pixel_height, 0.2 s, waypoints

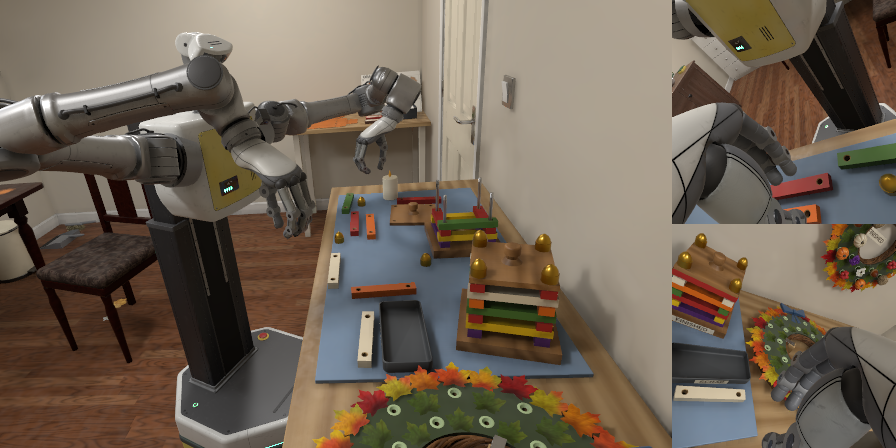R -105 298 668, 0 100 0, 78 0 -62, 30, tips 15 27 134, 25 73 135, 7 74 135, -11 74 132. L 77 393 1248, 1 100 -1, 95 -1 32, 32, tips 15 -27 134, 25 -75 136, 7 -75 135, -11 -76 131. Base. Camera 558, -3 42 91, 100 8 0

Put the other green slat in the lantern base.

R288222260500500500499t500500500i500499500 L362170143500519501501t500500500m500500500r500500500 B500500500
